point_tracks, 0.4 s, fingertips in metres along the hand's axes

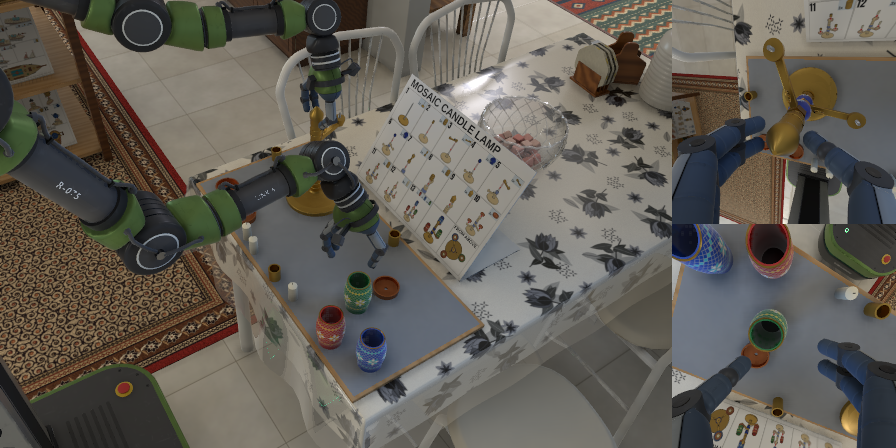R 34 62 1295, -4 69 72, -92 -31 25, 67, tips 0 -42 146, 12 42 147, -12 42 147. L -42 -246 1433, -18 49 85, 47 81 -36, 38, tips 0 28 145, 12 -27 147, -12 -27 147. Base. Camera 1892, 3 -69 -72
0: (355.5, 212.2, 1.209)
1: (371.7, 260.8, 1.284)
2: (332.2, 246.9, 1.306)
3 thumb: (0.000, -0.042, 0.146)
4 index: (0.012, 0.042, 0.147)
5 middle: (-0.012, 0.042, 0.147)
10: (325.2, 76.6, 1.330)
11: (322.1, 122.9, 1.422)
12: (310.3, 103.7, 1.443)
13 thumb: (0.000, 0.028, 0.145)
14 index: (0.012, -0.027, 0.147)
15 middle: (-0.012, -0.027, 0.147)
base: (0.000, 0.000, 0.000)

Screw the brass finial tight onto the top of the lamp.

0: (355.5, 212.2, 1.209)
1: (371.9, 260.9, 1.284)
2: (332.1, 246.8, 1.306)
10: (333.2, 70.6, 1.348)
11: (329.1, 117.9, 1.437)
12: (304.7, 108.7, 1.431)
13 thumb: (0.000, 0.029, 0.145)
14 index: (0.012, -0.028, 0.147)
15 middle: (-0.012, -0.026, 0.146)
